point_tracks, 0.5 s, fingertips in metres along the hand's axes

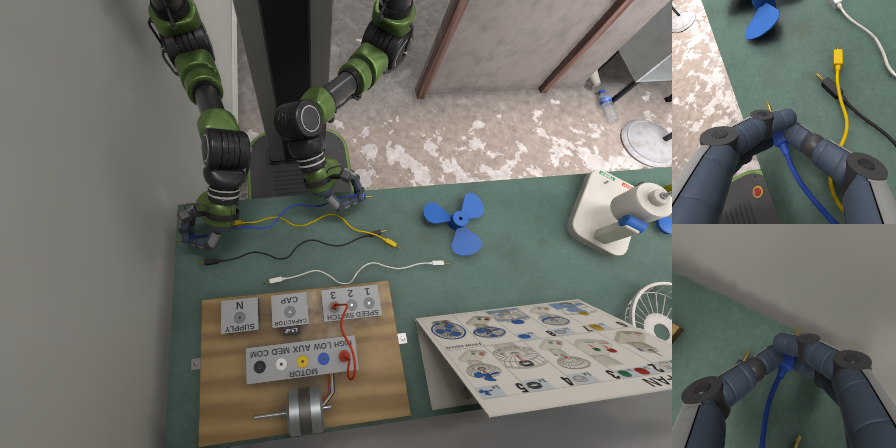R -322 30 708, -70 50 52, -55 -83 5, 0, tips 0 -9 144, 12 0 144, -12 13 147. L 50 -67 775, 68 33 65, -38 92 -8, 0, tips 0 8 143, 12 1 144, -12 -15 146. Base. Camera 776, 6 -34 -94
0: (217.4, 208.3, 0.645)
1: (192.7, 240.1, 0.707)
2: (188.0, 232.6, 0.708)
3 thumb: (0.000, -0.009, 0.144)
4 index: (0.012, 0.000, 0.144)
5 middle: (-0.012, 0.013, 0.147)
10: (320.4, 174.3, 0.697)
11: (353.8, 199.4, 0.774)
12: (356.9, 191.9, 0.776)
13 thumb: (0.000, 0.008, 0.143)
14 index: (0.012, 0.001, 0.144)
15 middle: (-0.012, -0.015, 0.146)
base: (0.000, 0.000, 0.000)

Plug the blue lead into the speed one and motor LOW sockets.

0: (208.6, 219.0, 0.604)
1: (191.7, 249.0, 0.681)
2: (190.3, 240.6, 0.688)
3 thumb: (0.000, -0.004, 0.142)
4 index: (0.012, -0.003, 0.143)
5 middle: (-0.012, 0.002, 0.143)
10: (335.1, 175.6, 0.658)
11: (360.1, 203.5, 0.749)
12: (361.3, 195.8, 0.756)
13 thumb: (0.000, 0.002, 0.141)
14 index: (0.012, 0.005, 0.142)
15 middle: (-0.012, -0.006, 0.143)
